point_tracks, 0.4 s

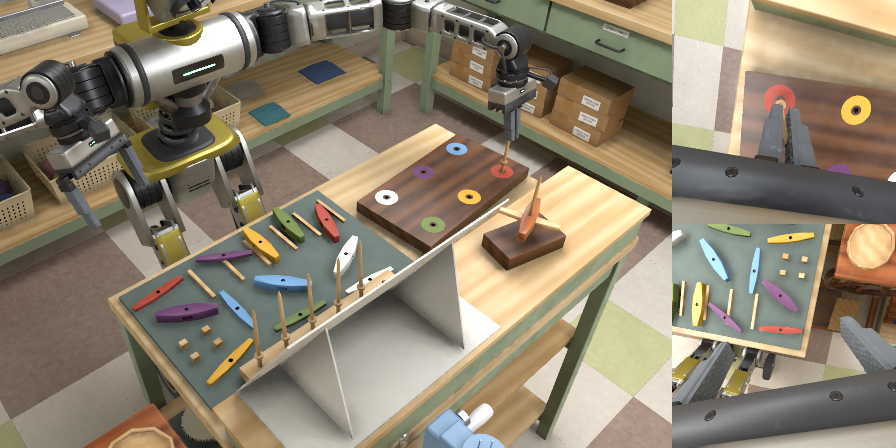R -363 -42 1075, 33 80 49, -45 60 -67, 110. L 396 -203 1459, 14 84 53, -75 43 -49, 5. Base. Camera 964, 0 -74 -67
0: (78.3, 135.0, 1.015)
1: (141.8, 176.5, 1.118)
2: (89.1, 221.2, 1.031)
10: (511.4, 82.1, 1.395)
11: (507.4, 134.8, 1.453)
12: (514.3, 130.7, 1.465)
base: (0.000, 0.000, 0.000)

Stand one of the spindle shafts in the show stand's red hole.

0: (78.1, 135.1, 1.015)
1: (141.7, 176.6, 1.118)
2: (89.0, 221.3, 1.031)
10: (511.0, 82.3, 1.394)
11: (504.3, 136.6, 1.447)
12: (516.6, 129.4, 1.469)
